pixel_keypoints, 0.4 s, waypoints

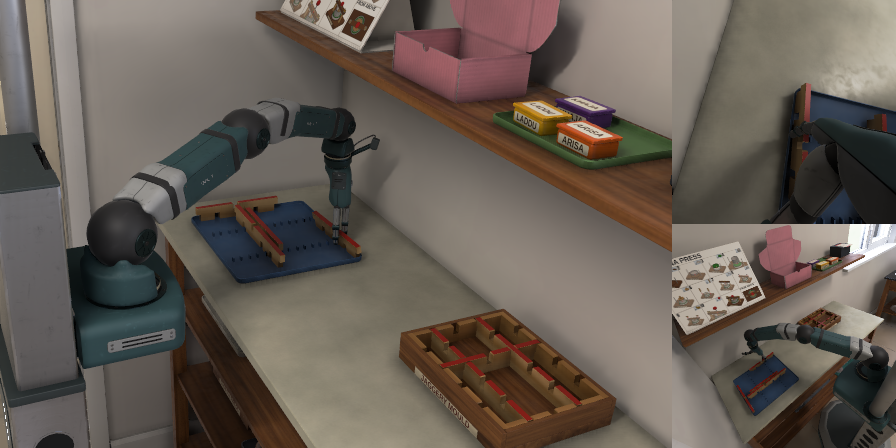R 21 -38 2063, 6 43 90, -10 90 -42, 96, tips 15 -36 106, 22 122 115, 4 141 109. Base. Camera 908, 5 -90 -42

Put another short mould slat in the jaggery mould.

R505441500495444500501507500t500500500i499511489m500488498 B500500500
